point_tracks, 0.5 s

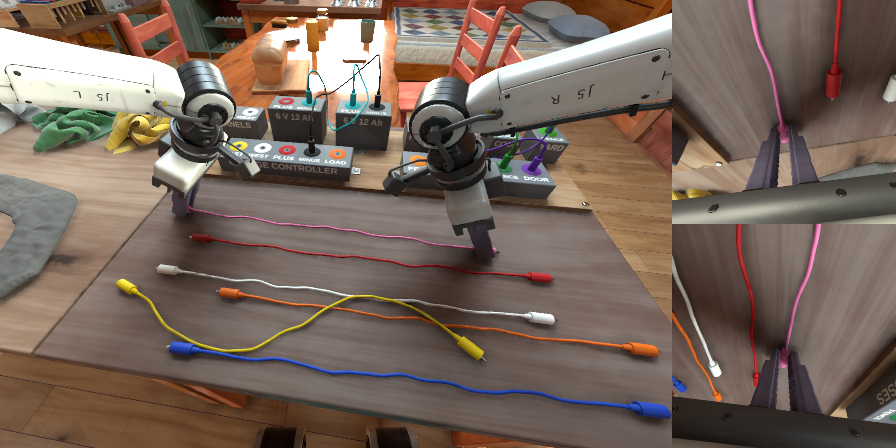R 253 39 447, 52 63 57, 19 -74 65, 13. L -300 -36 513, -52 49 70, -18 74 -65, 13. Base. Head 0 49. Camera 378, 0 -66 -75
0: (467.1, 197.2, 0.378)
1: (484.7, 253.5, 0.436)
2: (481.3, 238.2, 0.457)
10: (190.4, 165.3, 0.428)
11: (177.4, 210.6, 0.502)
12: (187.0, 198.8, 0.523)
base: (0.000, 0.000, 0.000)
head: (0.002, 0.850)

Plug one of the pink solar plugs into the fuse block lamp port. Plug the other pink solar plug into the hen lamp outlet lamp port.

0: (469.4, 192.2, 0.371)
1: (485.9, 246.8, 0.434)
2: (483.8, 237.5, 0.447)
10: (187.0, 156.3, 0.417)
11: (176.6, 201.8, 0.495)
12: (182.5, 194.7, 0.508)
